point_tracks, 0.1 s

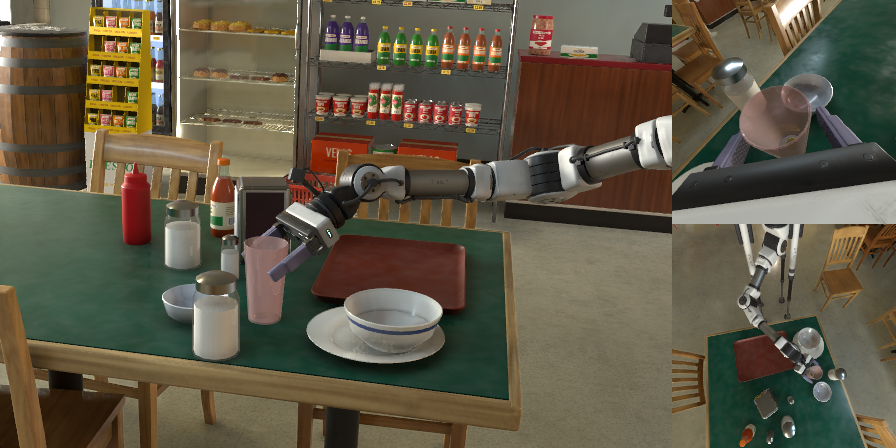R -120 65 1367, -74 61 -28, -53 -27 81, 86. Camera 1258, 5 -95 -29
0: (316.9, 218.3, 1.400)
1: (277.4, 272.9, 1.324)
2: (247.9, 252.8, 1.409)

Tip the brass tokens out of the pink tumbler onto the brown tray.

0: (316.2, 219.8, 1.399)
1: (270.8, 270.5, 1.339)
2: (252.5, 257.9, 1.392)
